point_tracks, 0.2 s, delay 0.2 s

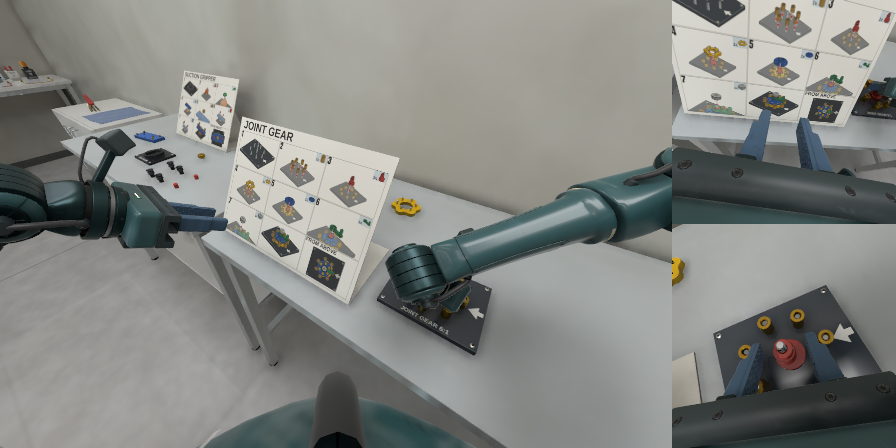R 208 116 483, 51 25 82, 68 46 -57, 50. L -206 -9 404, 55 5 83, 74 43 -52, 32. Base. Camera 1296, 0 -77 -64
0: (427.2, 276.9, 0.384)
1: (423.9, 271.0, 0.502)
2: (456.3, 291.9, 0.463)
10: (118.4, 211.1, 0.305)
11: (219.3, 224.4, 0.391)
12: (204.6, 211.5, 0.418)
base: (0.000, 0.000, 0.000)

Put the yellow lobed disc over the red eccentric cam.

0: (448.3, 244.3, 0.355)
1: (432.9, 243.7, 0.476)
2: (470.1, 260.4, 0.442)
10: (118.5, 210.9, 0.305)
11: (219.4, 224.3, 0.391)
12: (204.7, 211.4, 0.418)
